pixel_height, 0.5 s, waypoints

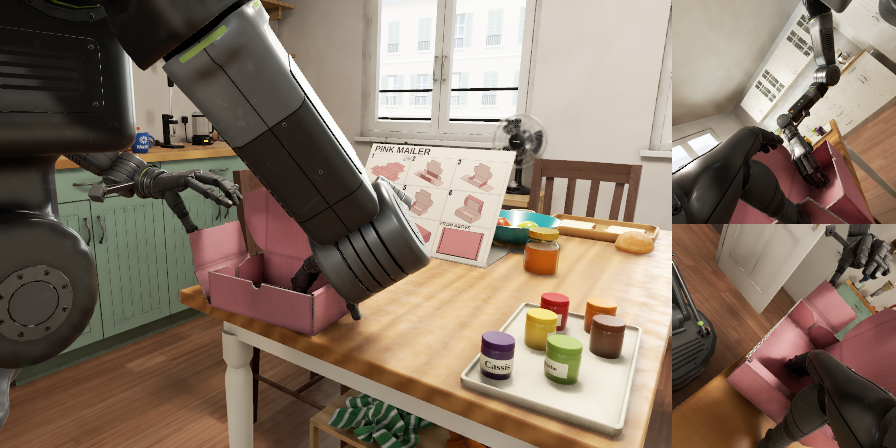R -15 336 807, 3 100 7, -90 0 44, 96, tips 15 -12 123, 21 106 124, 4 106 125, -13 107 122, -28 105 102. L -227 197 881, 67 72 -18, -62 68 39, 96, tips 15 14 123, 21 -106 124, 4 -106 125, -12 -107 122, -28 -105 102. Base. Camera 353, 0 22 97, 100 -1 0

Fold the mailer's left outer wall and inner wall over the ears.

R325308014499500499500t500501501i500500500m500501500r500500500l500500500 L218217163504503502500t499498501i500500500m500500500l500500500 B500500500
